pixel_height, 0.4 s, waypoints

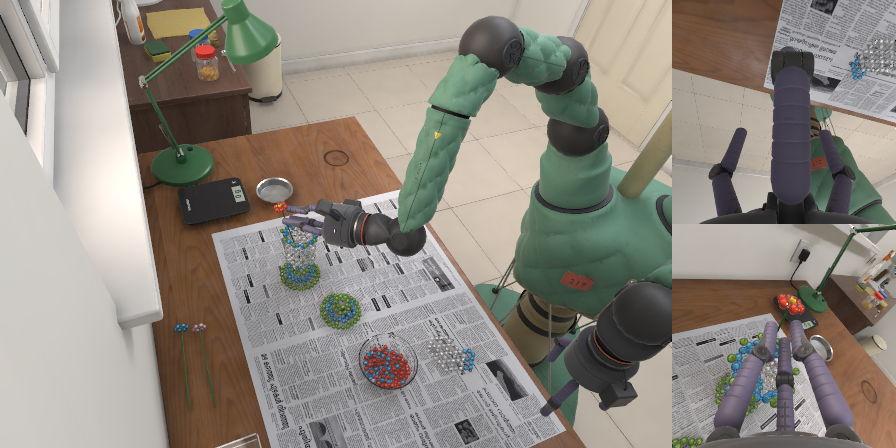R -48 695 654, -89 25 38, 0 -84 54, 17. L 421 717 307, 0 100 0, -92 0 40, 102. Camera 881, 5 74 68, 100 -6 0

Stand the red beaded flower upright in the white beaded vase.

R297217191500500500506 L564391165500500500500
